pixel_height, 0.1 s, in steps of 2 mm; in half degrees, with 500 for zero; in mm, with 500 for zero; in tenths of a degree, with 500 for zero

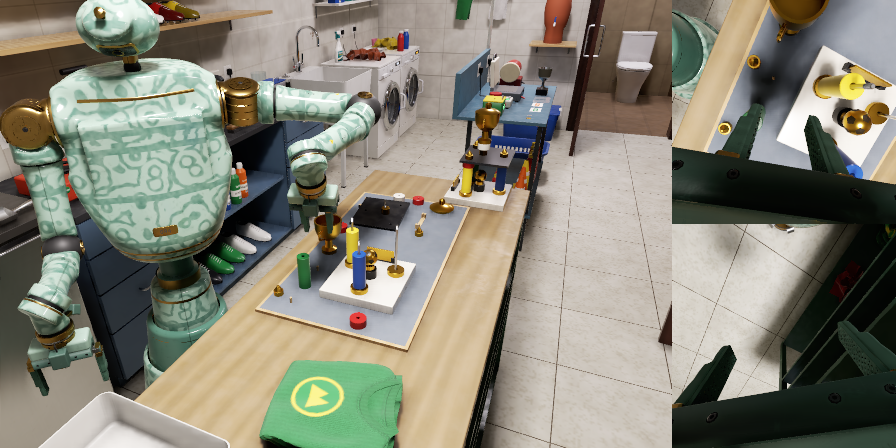R -595 774 770, 0 100 0, 95 0 32, 110. L -60 550 1036, 6 95 30, 98 0 -18, 47. Base. Camera 1581, -1 46 89, 100 3 0

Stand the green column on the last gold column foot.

R074380403500500500500 L304239502500482500500 B500500500
